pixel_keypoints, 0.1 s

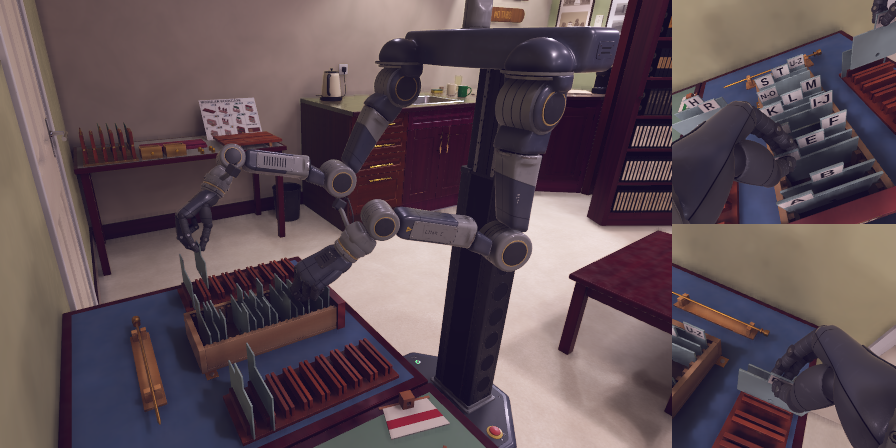R -334 54 1028, 12 99 7, -86 14 -49, 0, tips 15 39 124, 23 52 125, 6 52 125, -10 43 56, -22 41 51. L -69 151 930, -26 74 62, 84 -14 52, 0, tips 15 -39 124, 25 -52 126, 7 -53 126, -10 -43 56, -22 -42 51. Base. Camera 600, 1 -92 -39

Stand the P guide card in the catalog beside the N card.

R355454495t502513495i499493497m500493497r500500500l501499501 L481544500t500501500i500501500m500501500r500500500l500500500 B500500500
